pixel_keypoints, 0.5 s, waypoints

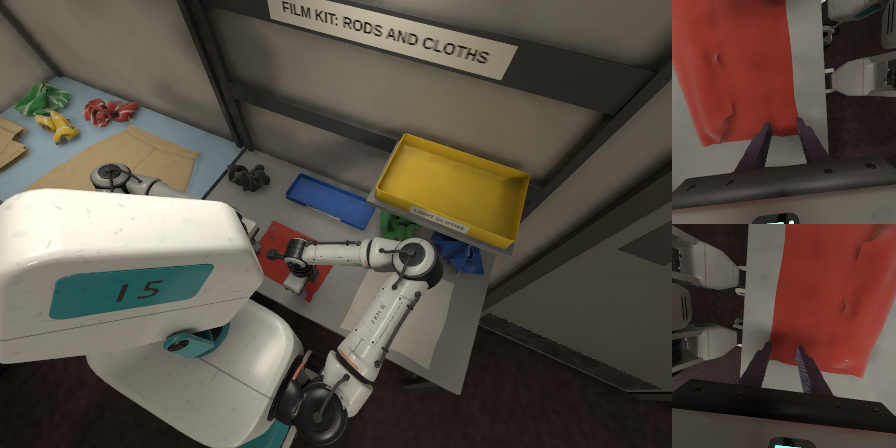R -92 201 980, 1 50 87, 44 -78 44, 45. L -285 117 1028, 1 49 87, -44 79 -44, 46. Base. Camera 973, -1 -49 -87

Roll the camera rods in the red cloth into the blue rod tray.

R467572509466606508475579508 L407529509411564508422540508 B500500500
